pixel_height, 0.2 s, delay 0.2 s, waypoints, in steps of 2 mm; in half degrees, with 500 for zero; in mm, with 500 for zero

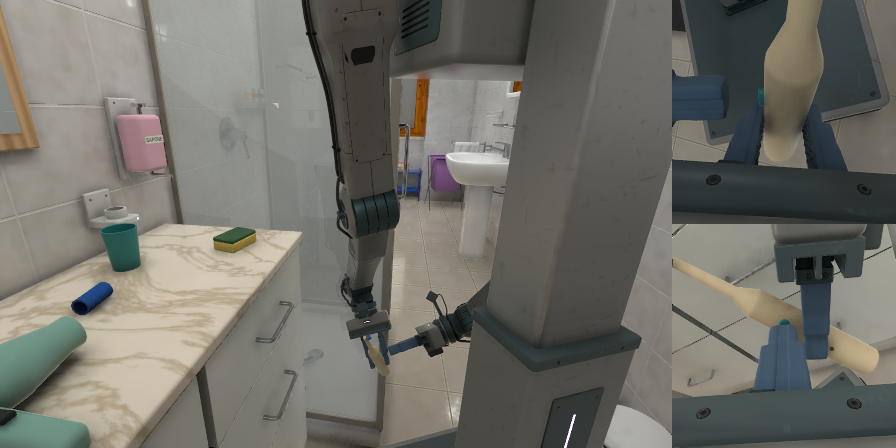R 144 571 699, -92 38 -6, 14 48 87, 0. L 111 618 711, 26 83 -49, -95 32 5, 29. Camera 1183, 0 32 95, 100 0 0

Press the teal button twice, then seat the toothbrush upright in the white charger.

R391349306500500499501 L378361282500501500490
